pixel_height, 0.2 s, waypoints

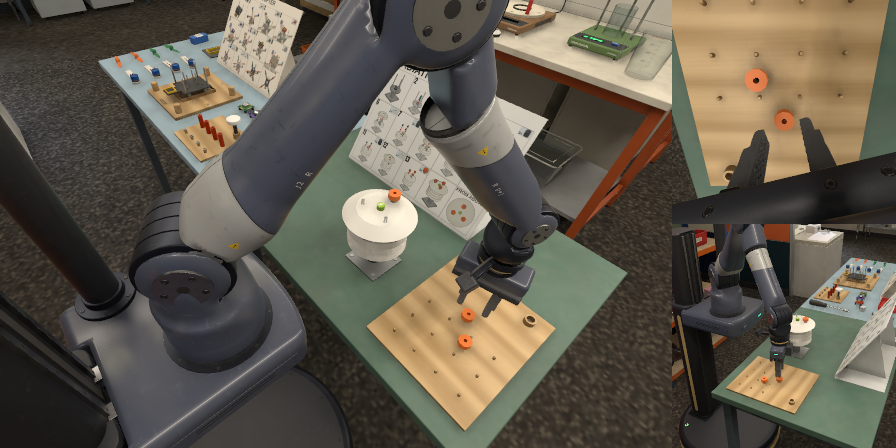R 262 577 357, -1 100 0, -82 0 58, 36. Base. Camera 644, 1 72 69, 100 -2 0

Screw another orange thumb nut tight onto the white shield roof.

R473304062500505500500 B500500500
